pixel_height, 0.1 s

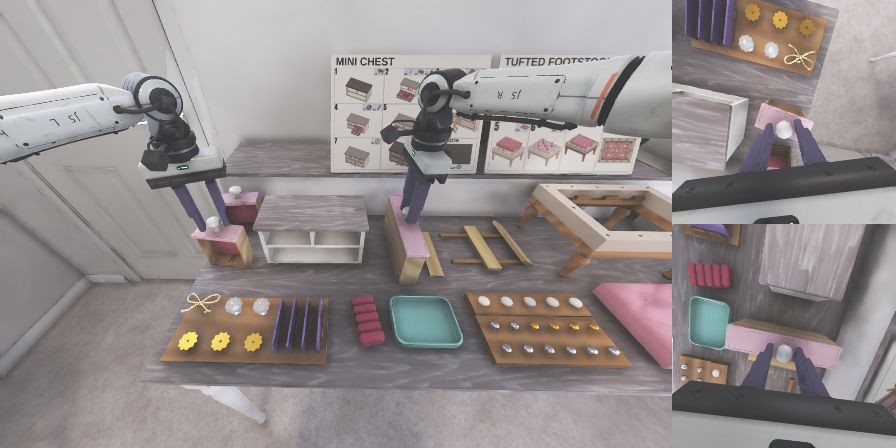R 179 345 427, 0 100 0, -6 0 100, 39. L -284 346 389, 0 100 0, -94 0 -35, 39. Base. Head 0 42. Camera 490, 0 67 74, 100 0 0

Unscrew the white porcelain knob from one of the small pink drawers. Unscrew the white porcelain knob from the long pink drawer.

R408211144500499500461 L213221144500500500461 B500500500
